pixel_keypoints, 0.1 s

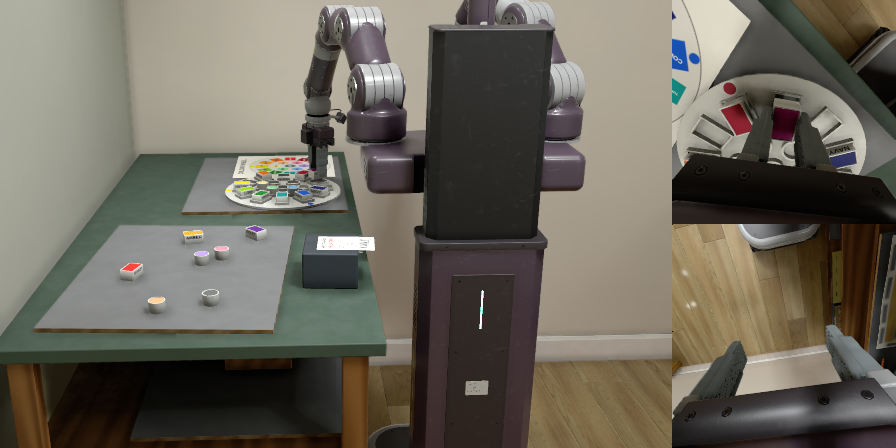R 295 -135 2139, 0 95 32, -100 2 -4, 94. L -50 -152 2241, 0 94 33, 54 28 -79, 28. Base. Camera 637, 0 -95 -32

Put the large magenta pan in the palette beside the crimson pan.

R612356500 L481355500485421502478416499 B500500500
